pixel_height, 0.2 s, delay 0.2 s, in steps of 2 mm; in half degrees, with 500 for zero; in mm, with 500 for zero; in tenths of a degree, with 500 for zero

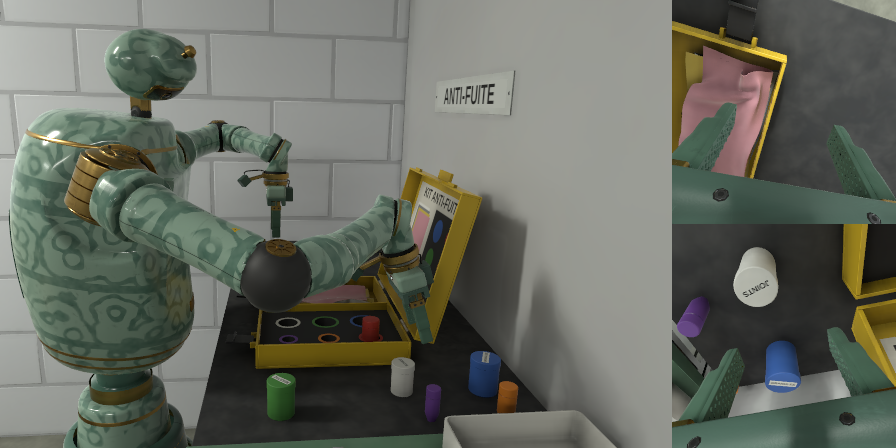R 160 385 869, 30 95 3, -13 1 99, 74. L -154 323 1335, -1 100 0, -16 0 99, 80. Base. Camera 1328, 1 22 97, 100 -2 0

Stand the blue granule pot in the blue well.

R457336467501500487500 L275228503 B500500500
